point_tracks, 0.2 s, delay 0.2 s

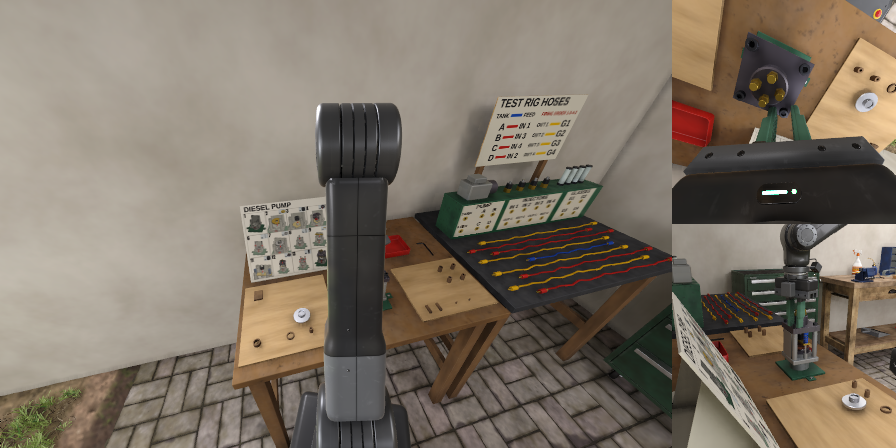R 82 130 782, 0 84 55, -74 37 -57, 19. Base. Camera 700, 0 -84 -55
0: (361.7, 232.8, 0.717)
1: (363.5, 259.2, 0.794)
2: (355.6, 264.7, 0.771)
base: (0.000, 0.000, 0.000)

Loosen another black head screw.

0: (361.7, 232.6, 0.716)
1: (364.5, 259.9, 0.789)
2: (354.5, 263.6, 0.774)
